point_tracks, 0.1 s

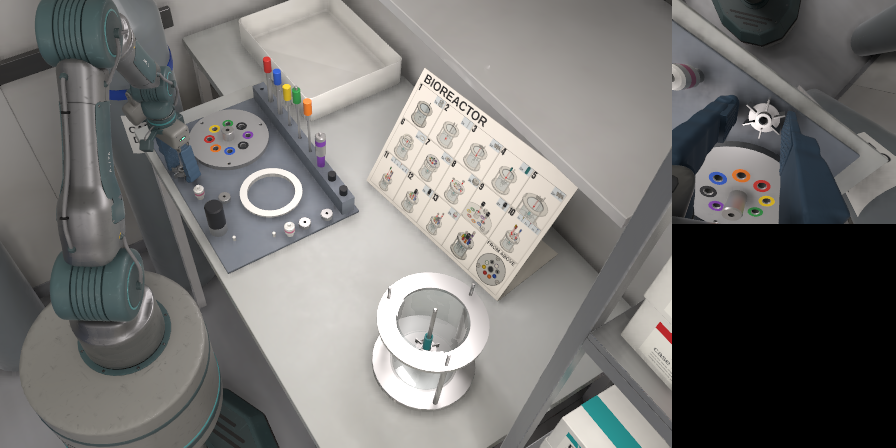R -382 -142 1610, 0 61 80, -77 -50 39, 55. Base. Camera 1223, 0 -60 -80
0: (163.6, 126.8, 1.515)
1: (184.7, 170.7, 1.596)
2: (163.2, 155.8, 1.625)
base: (0.000, 0.000, 0.000)

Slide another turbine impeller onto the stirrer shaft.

0: (163.6, 126.9, 1.515)
1: (181.6, 168.6, 1.600)
2: (166.1, 157.9, 1.621)
